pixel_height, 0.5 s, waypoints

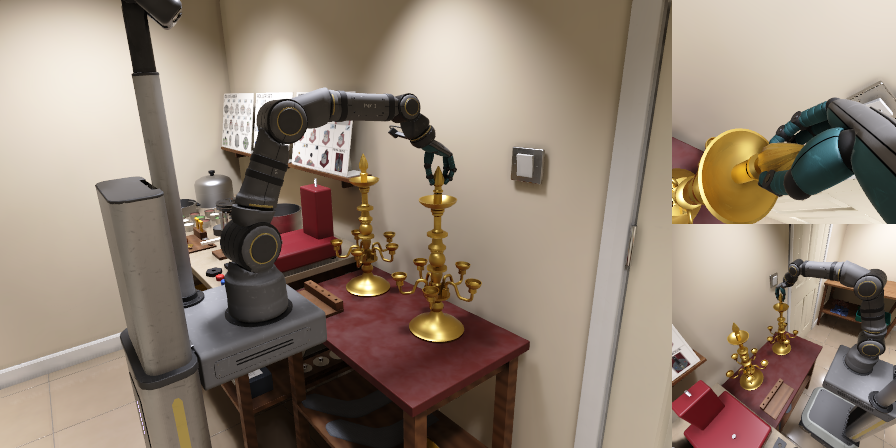R 252 265 1153, -1 100 -1, 95 1 31, 22, tips 12 22 105, 21 56 105, 5 56 105. Base. Camera 704, -2 31 95, 100 6 0

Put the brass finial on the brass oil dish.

R437179440499622499486t503517495i497490497m501492497 B500500500
